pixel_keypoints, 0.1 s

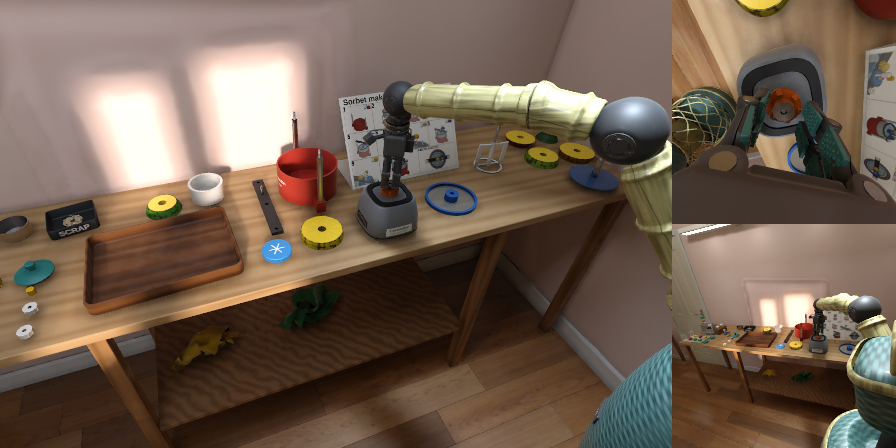R 156 -131 1164, -1 76 64, 19 -63 75, 45. Base. Camera 816, 2 -76 -65

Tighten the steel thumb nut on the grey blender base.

R560356480554426477557404486 B500500500
